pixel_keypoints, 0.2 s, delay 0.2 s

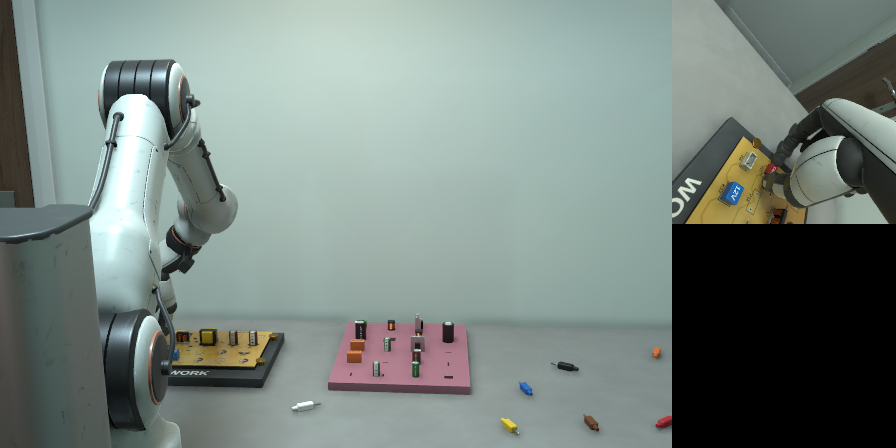R -345 206 1513, 5 89 45, -99 0 12, 0, tips 31 50 178, 32 84 178, 8 57 91, -14 53 83, -30 54 77. Base. Camera 593, -3 -97 -23

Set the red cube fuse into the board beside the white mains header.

R308583501322665501312664501t500503499i500498499m500500500r499500500l501500500 B500500500
